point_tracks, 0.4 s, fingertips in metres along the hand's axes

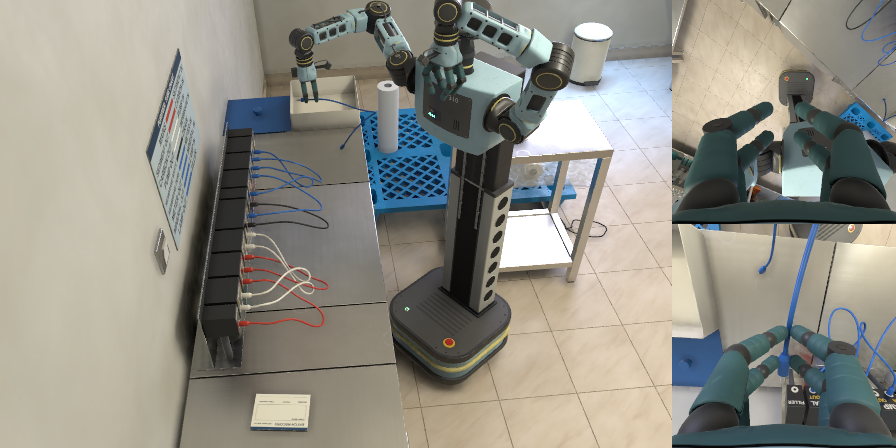R -92 -462 2260, 12 74 66, 13 65 -75, 1, tips 19 -3 131, 19 14 133, -19 13 130, -19 -12 130. L 276 -347 1605, 6 74 67, -64 -48 59, 22, tips 19 19 131, 19 -19 131, -19 -19 131, -19 19 132. Base. Camera 2325, -6 -74 -67
0: (304.8, 66.1, 2.181)
1: (309.5, 94.5, 2.268)
2: (310.1, 97.4, 2.252)
3 thumb: (0.019, -0.003, 0.131)
4 index: (0.019, 0.014, 0.133)
5 middle: (-0.019, 0.013, 0.130)
6 ring: (-0.019, -0.012, 0.130)
10: (444.4, 45.4, 1.525)
11: (435.7, 85.9, 1.617)
12: (447.7, 91.7, 1.593)
13 thumb: (0.019, 0.019, 0.131)
14 index: (0.019, -0.019, 0.131)
15 middle: (-0.019, -0.019, 0.131)
16 ring: (-0.019, 0.019, 0.132)
base: (0.000, 0.000, 0.000)

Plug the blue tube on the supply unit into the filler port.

0: (299.0, 95.2, 2.236)
1: (303.6, 122.0, 2.323)
2: (304.1, 124.8, 2.308)
3 thumb: (0.019, 0.011, 0.123)
4 index: (0.019, -0.011, 0.120)
5 middle: (-0.019, -0.006, 0.122)
6 ring: (-0.019, 0.005, 0.122)
10: (445.7, 45.1, 1.525)
11: (436.7, 85.6, 1.618)
12: (448.8, 91.4, 1.593)
13 thumb: (0.019, 0.019, 0.132)
